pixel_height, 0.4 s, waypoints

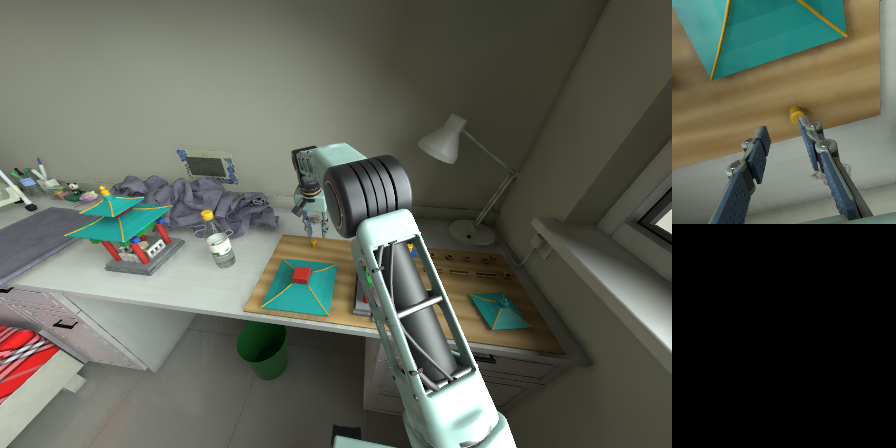R -68 493 625, 4 98 17, -99 1 17, 40. Base. Camera 589, 0 59 80, 100 0 0

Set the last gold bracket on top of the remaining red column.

R312234064503498500500 B500500500
